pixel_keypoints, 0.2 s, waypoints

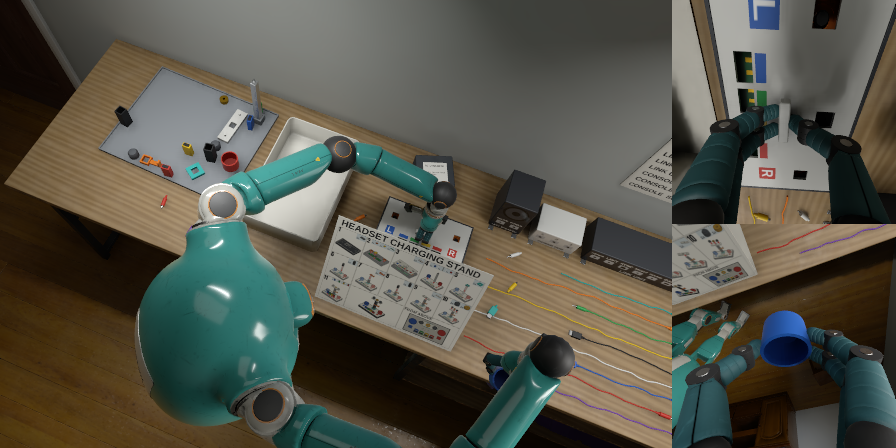R 360 331 1119, -6 43 90, 81 55 -21, 45, tips 0 -31 145, 12 32 147, -12 32 146. L 266 27 1591, -7 44 89, 37 -82 43, 6, tips 0 12 144, 12 -11 147, -12 -11 146. Base. Camera 1492, 6 -41 -91

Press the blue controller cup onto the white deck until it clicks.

R688713501656718500677740502t500529489i500475493m500476493 L596483494587507494586513496t500501500i500499500m500499500 B500500500
